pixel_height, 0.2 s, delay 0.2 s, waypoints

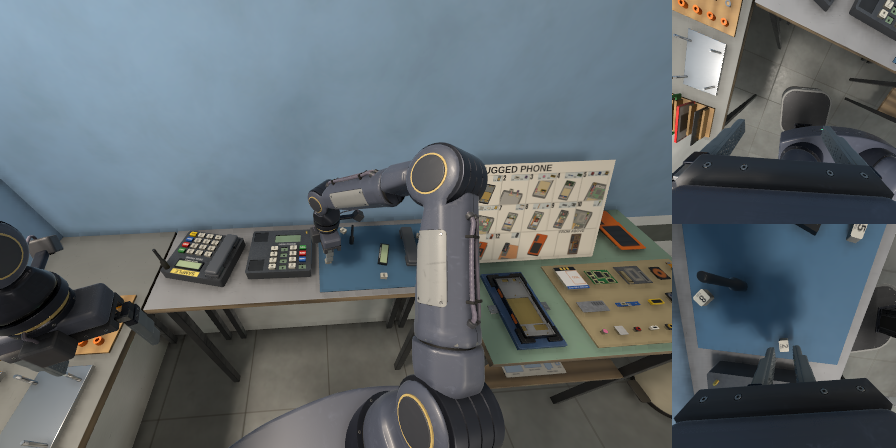R -24 655 507, 0 100 0, 29 0 -96, 25. L -333 414 143, 0 100 0, 94 0 35, 110. Base. Camera 703, 0 72 69, 100 0 0

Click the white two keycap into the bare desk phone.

R327257026 L106349289 B500500500
